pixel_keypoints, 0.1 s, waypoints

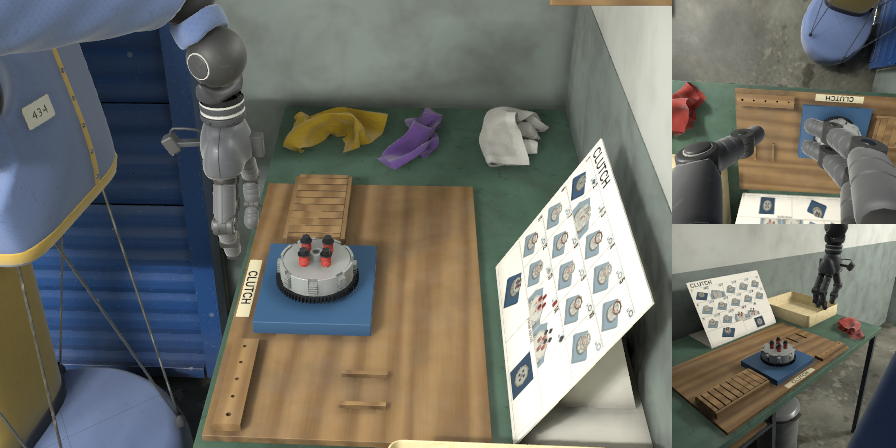R -141 8 1346, 4 83 55, 8 -55 83, 50, tips 0 -37 177, 15 36 178, -15 35 178. Base. Camera 1805, -3 -83 -56

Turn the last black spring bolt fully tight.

done
